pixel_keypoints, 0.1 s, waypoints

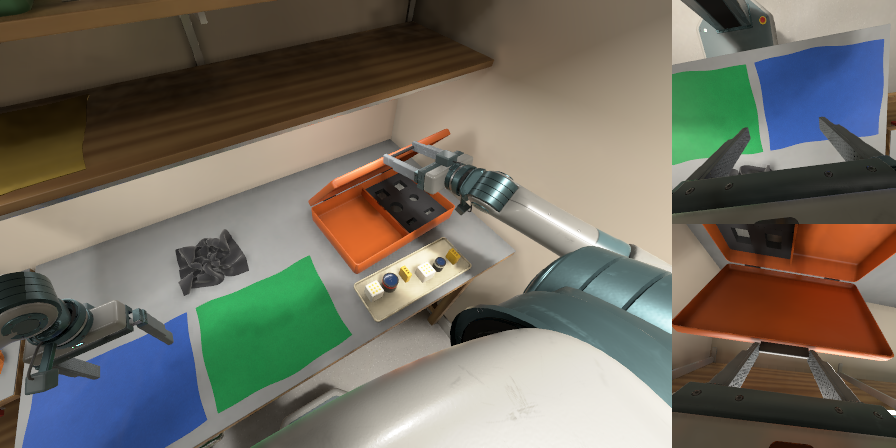R 177 -189 741, -53 -49 69, -83 44 -34, 90. L -419 267 571, 0 62 79, -88 37 -29, 128. Base. Head -28 52. Camera 1574, 0 -61 -79

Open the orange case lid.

R585391524567355507538373510 L256666500256720501334666500 B500500500 E503500
